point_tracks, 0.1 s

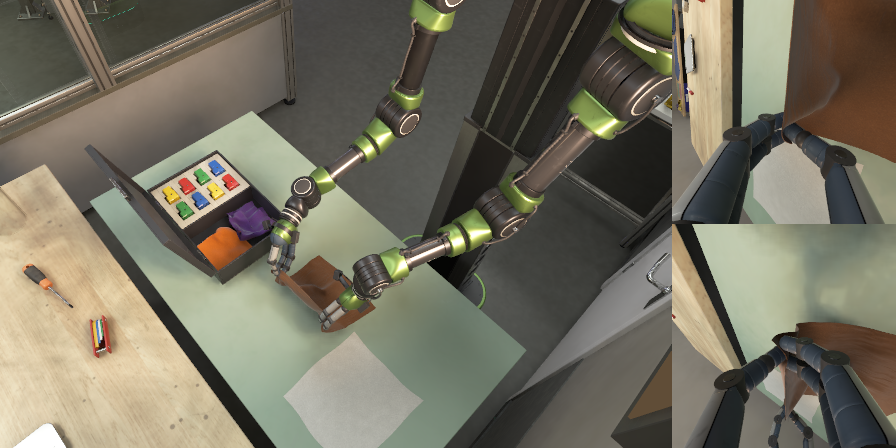R -164 132 1270, -19 93 31, 53 -17 83, 0, tips 0 -5 146, 12 4 147, -12 4 147. L -25 261 1190, -65 65 40, 51 -1 86, 0, tips 0 8 146, 12 -2 148, -12 -4 148. Base. Camera 2084, 3 -55 -83
0: (284.0, 230.3, 1.233)
1: (275.3, 270.1, 1.262)
2: (279.8, 268.3, 1.278)
3: (0.000, -0.005, 0.146)
4: (0.012, 0.004, 0.147)
5: (-0.012, 0.004, 0.147)
10: (355.7, 294.5, 1.142)
11: (327.6, 319.8, 1.198)
12: (323.6, 321.3, 1.181)
13: (0.000, 0.008, 0.146)
14: (0.012, -0.002, 0.148)
15: (-0.012, -0.004, 0.148)
base: (0.000, 0.000, 0.000)

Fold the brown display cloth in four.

0: (282.6, 232.4, 1.233)
1: (274.1, 272.0, 1.263)
2: (278.6, 270.1, 1.280)
3: (0.000, 0.003, 0.142)
4: (0.012, -0.003, 0.144)
5: (-0.012, -0.003, 0.144)
10: (353.5, 296.5, 1.143)
11: (325.9, 321.6, 1.200)
12: (321.8, 323.2, 1.183)
13: (0.000, -0.001, 0.143)
14: (0.012, 0.005, 0.144)
15: (-0.012, 0.004, 0.145)
